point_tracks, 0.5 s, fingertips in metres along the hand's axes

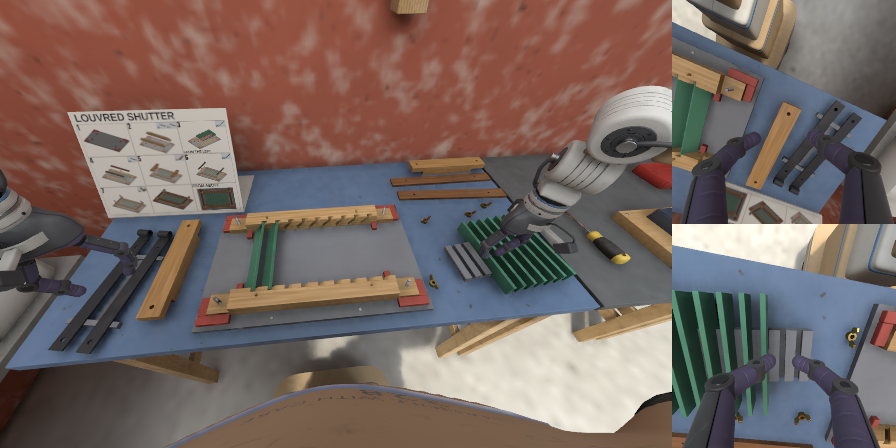R 368 67 523, -5 65 76, -98 13 -18, 18, tips 0 -17 146, 0 17 146. L -388 91 371, 0 65 76, -85 40 -34, 53, tips 0 35 146, 0 -35 146. Base. Camera 530, 0 -65 -76
0: (528.7, 216.9, 0.433)
1: (499.4, 250.3, 0.527)
2: (485.5, 252.7, 0.520)
3 thumb: (0.000, -0.017, 0.146)
4 index: (0.000, 0.017, 0.146)
10: (24.5, 233.5, 0.280)
11: (73.4, 288.9, 0.359)
12: (126.8, 267.7, 0.384)
13 thumb: (0.000, 0.035, 0.146)
14 index: (0.000, -0.035, 0.146)
base: (0.000, 0.000, 0.000)

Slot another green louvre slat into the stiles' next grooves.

0: (539.8, 216.9, 0.433)
1: (510.9, 249.9, 0.526)
2: (496.9, 252.8, 0.521)
10: (24.6, 233.4, 0.280)
11: (73.3, 288.9, 0.359)
12: (126.9, 267.7, 0.384)
14 index: (0.000, -0.036, 0.146)
